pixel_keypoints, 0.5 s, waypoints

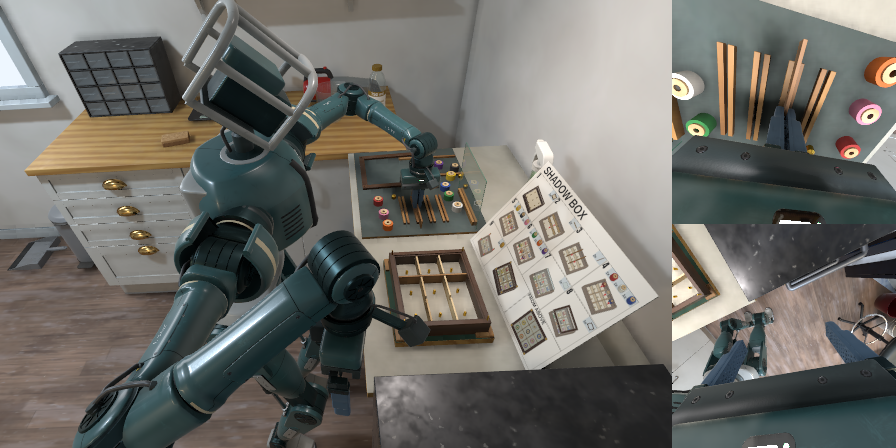R 19 199 562, 5 74 67, -17 67 -72, 110. L 254 -64 1247, 5 74 67, -100 5 2, 3. Base. Camera 834, -5 -74 -67

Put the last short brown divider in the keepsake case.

R509634500518651500505777499 L586398458580448461584448461 B500500500
